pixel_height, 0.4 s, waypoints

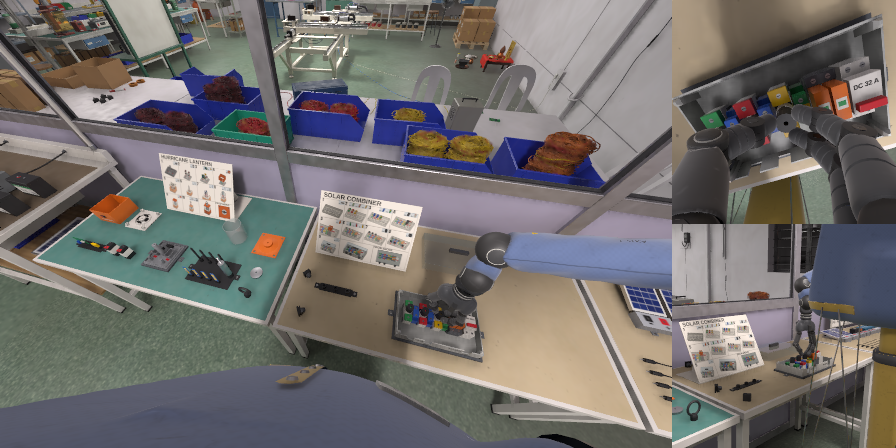R 371 815 270, 0 100 -1, 79 -1 -61, 15, tips 0 -20 176, 15 18 178, -15 17 178. Base. Camera 906, 0 77 64, 100 1 0

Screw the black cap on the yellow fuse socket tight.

R441312088500548499485t500521491i500485493m500485494 B500500500
